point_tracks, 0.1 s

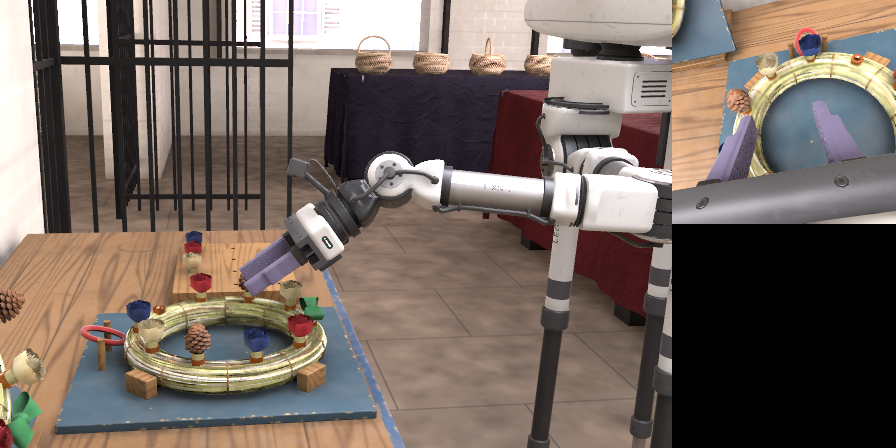R -110 70 1062, -82 58 -3, -21 -25 94, 54. Base. Camera 482, 2 -97 -26
0: (326.3, 224.0, 1.066)
1: (255.3, 285.3, 1.028)
2: (249.1, 267.7, 1.097)
base: (0.000, 0.000, 0.000)

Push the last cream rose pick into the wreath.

0: (316.0, 213.6, 1.119)
1: (247.7, 270.9, 1.080)
2: (242.2, 255.1, 1.150)
